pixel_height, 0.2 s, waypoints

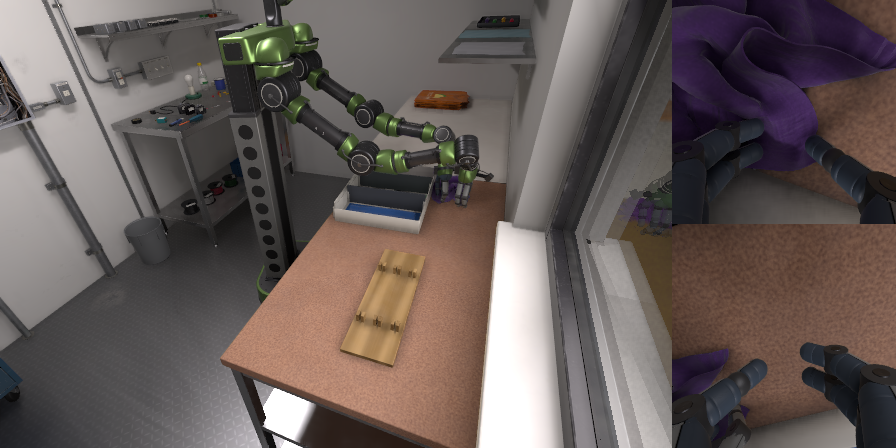R 424 688 1108, 0 100 0, -54 0 -84, 28, tips 0 -23 145, 12 22 146, -12 22 147. L 387 750 1257, 0 100 3, -6 3 -100, 34, tips 0 27 146, 12 -25 147, -12 -25 147. Base. Camera 768, -4 57 82, 100 6 0

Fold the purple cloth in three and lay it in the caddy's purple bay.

R463200080500500500499t500500500i500500500m500500500 L440195015501500500478t500487498i500511499m500510499 B500500500
